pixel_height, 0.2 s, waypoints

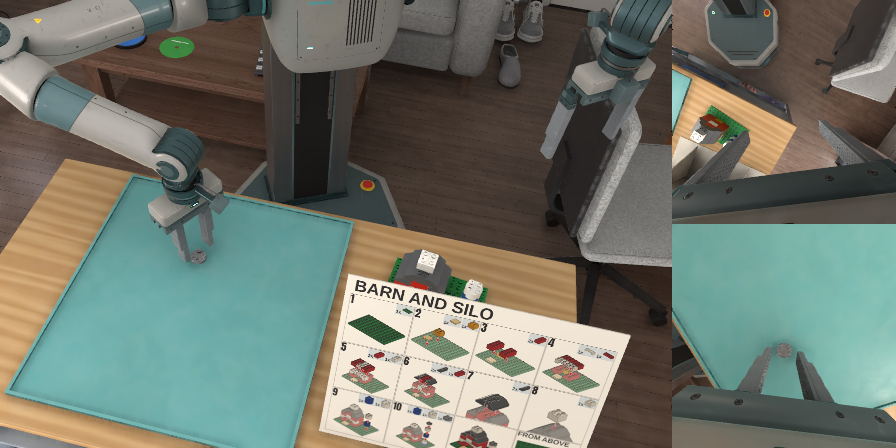R -216 1018 726, 0 100 1, -70 0 -72, 45. L 483 776 816, 0 100 0, 92 0 40, 128. Base. Camera 1064, 5 79 61, 100 -6 0

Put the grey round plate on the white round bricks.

R195246043500500500500 L579139288 B500500500
